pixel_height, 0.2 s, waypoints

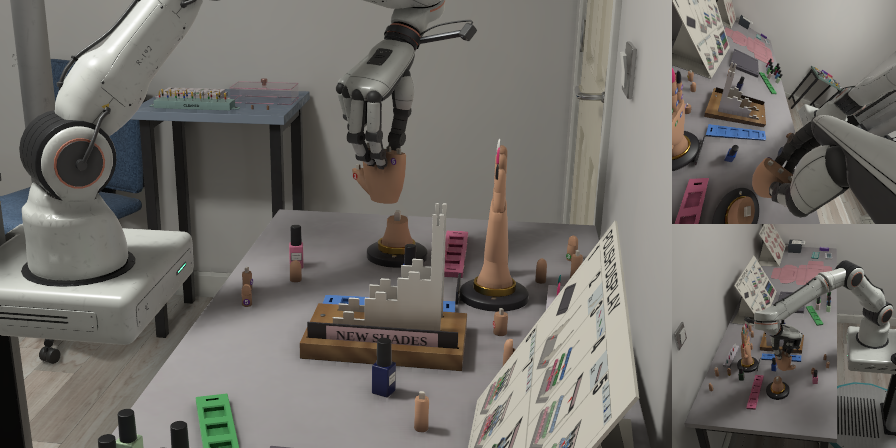R 79 422 1566, 2 100 0, -67 2 -75, 21, tips 22 43 176, 33 86 178, 9 85 178, -14 61 79, -31 59 72. Base. Camera 627, 0 33 94, 100 1 0

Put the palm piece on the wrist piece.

R382152205501531502486t502525492i498488496m499488495r500500500l501499501 B500500500
